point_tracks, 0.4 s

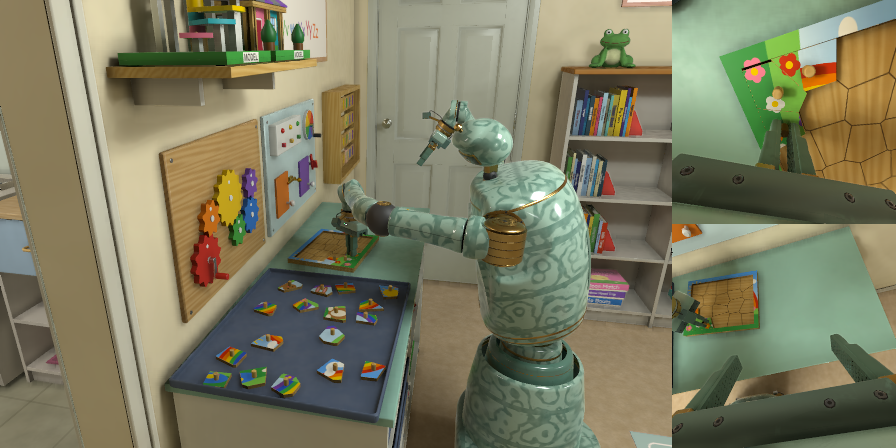R 318 -241 1776, -53 74 41, 24 -33 91, 110. L 53 95 1638, 2 94 34, -64 -25 73, 9. Base. Camera 686, -1 -94 -34
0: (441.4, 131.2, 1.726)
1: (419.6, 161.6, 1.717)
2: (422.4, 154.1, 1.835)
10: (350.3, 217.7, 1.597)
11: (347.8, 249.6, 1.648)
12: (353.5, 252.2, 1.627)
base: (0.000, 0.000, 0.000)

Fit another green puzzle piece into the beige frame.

0: (441.4, 131.2, 1.727)
1: (419.6, 161.6, 1.717)
2: (422.4, 154.1, 1.835)
10: (350.2, 218.2, 1.597)
11: (346.4, 249.4, 1.655)
12: (355.4, 253.4, 1.621)
